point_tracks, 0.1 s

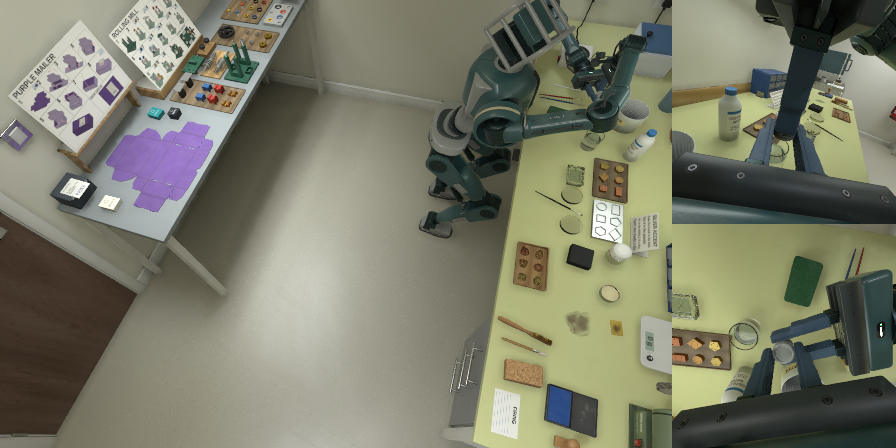R 1021 -505 1515, 9 47 88, -2 -88 47, 27. L 1023 -494 1539, 13 90 -42, -99 15 2, 24. Base. Camera 2184, -8 -47 -88
0: (618.0, 65.8, 1.410)
1: (603.2, 95.9, 1.504)
2: (599.1, 87.0, 1.526)
10: (585.5, 73.5, 1.589)
11: (591.9, 97.1, 1.539)
12: (603.3, 95.4, 1.538)
base: (0.000, 0.000, 0.000)

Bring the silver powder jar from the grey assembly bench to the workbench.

0: (618.1, 65.8, 1.410)
1: (602.9, 94.9, 1.506)
2: (599.6, 87.8, 1.524)
10: (585.4, 73.5, 1.589)
11: (594.9, 96.7, 1.539)
12: (600.1, 95.9, 1.538)
base: (0.004, 0.007, -0.003)
